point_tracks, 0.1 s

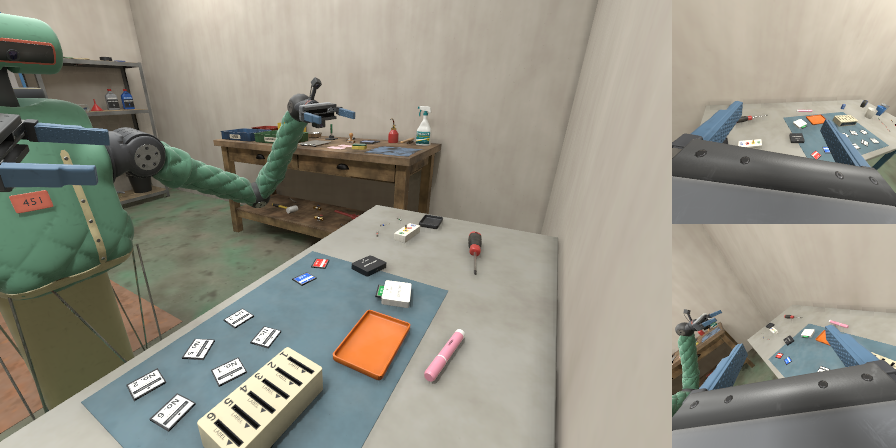R -296 -85 390, 89 -4 46, 41 54 -74, 110. L -2 -312 944, 57 40 -72, -82 28 -49, 110. Camera 393, -1 -93 -38
0: (-51.9, 146.5, 0.335)
1: (97.9, 134.7, 0.438)
2: (81.2, 176.1, 0.342)
10: (313.1, 110.3, 1.030)
11: (315.4, 119.0, 0.911)
12: (352.1, 113.8, 0.976)

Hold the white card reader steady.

0: (-32.6, 151.3, 0.345)
1: (110.2, 139.9, 0.447)
2: (95.7, 181.8, 0.351)
10: (315.1, 113.5, 1.015)
11: (317.7, 122.8, 0.897)
12: (354.7, 117.2, 0.961)
